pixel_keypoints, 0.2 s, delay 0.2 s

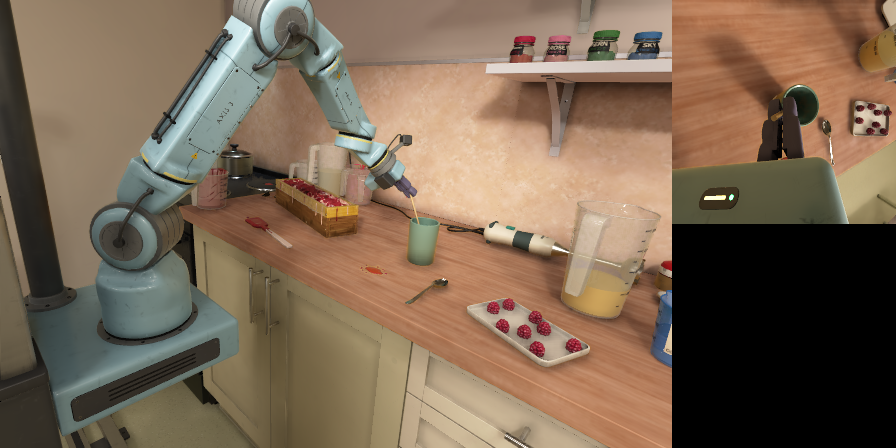R 180 -78 911, 71 61 35, 57 -20 -80, 2. Base. Camera 1269, 5 -95 -31

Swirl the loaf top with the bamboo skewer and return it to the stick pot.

R540406501570456499575454506 B500500500
